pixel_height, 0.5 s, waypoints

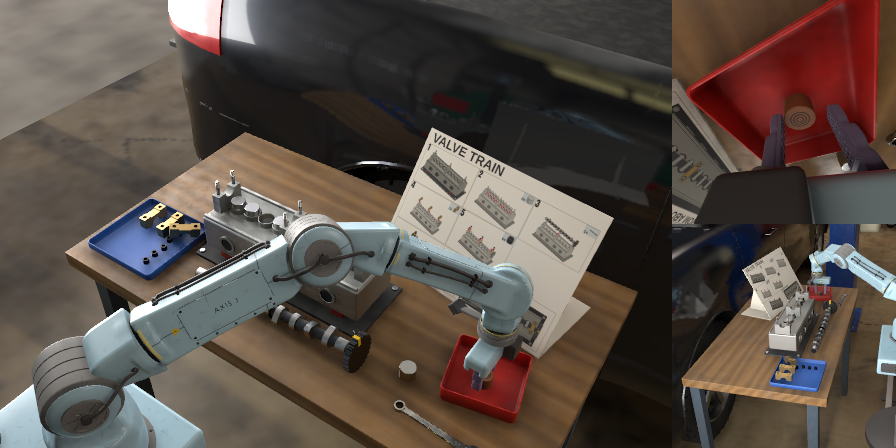R 279 993 783, 0 100 -1, -60 0 -80, 44. Base. Camera 1030, 0 64 77, 100 0 0

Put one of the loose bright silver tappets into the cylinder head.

R476353064 B500499500
